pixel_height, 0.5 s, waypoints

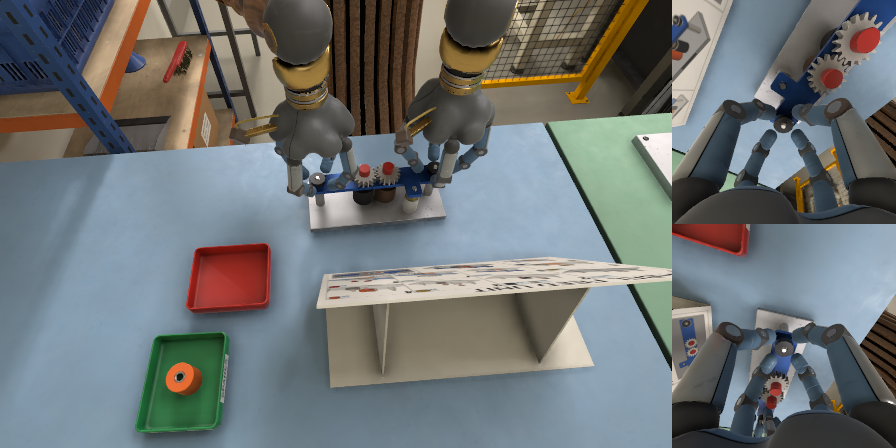R -50 529 428, 1 100 1, 44 -1 90, 39, tips 0 -29 178, 29 0 179, 0 29 179, -29 0 179. L 168 529 450, 1 100 0, -100 1 7, 39, tips 0 30 179, 29 0 178, 0 -29 179, -29 0 179. Base. Camera 630, -3 85 52, 100 3 0

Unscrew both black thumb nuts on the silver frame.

R317176102500616502501t500500500i500500500m501500500r500500500 L435165101502616501499t500500499i500500500m500500500r500499499 B500499500
